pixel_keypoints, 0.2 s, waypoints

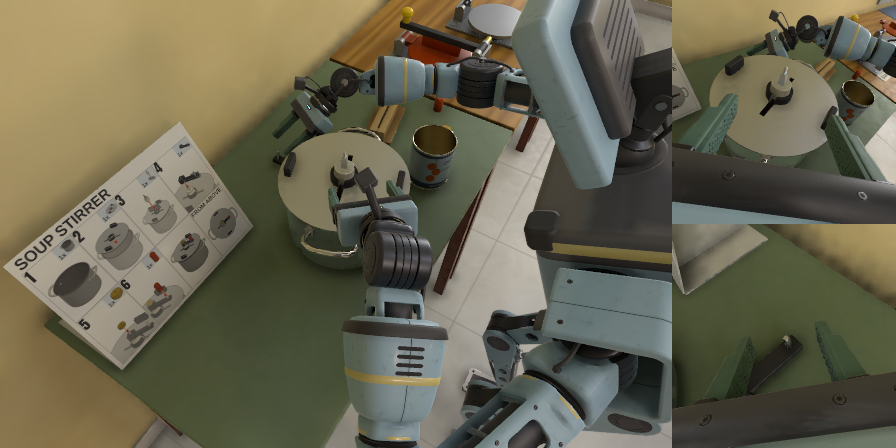R -130 -203 1204, -73 64 24, -46 -72 53, 60. L 42 -51 789, -16 -47 87, 98 -14 11, 86. Base. Camera 906, 0 -59 -80

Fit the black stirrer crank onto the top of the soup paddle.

R479337510451402510438372510 L542504500 B500500500
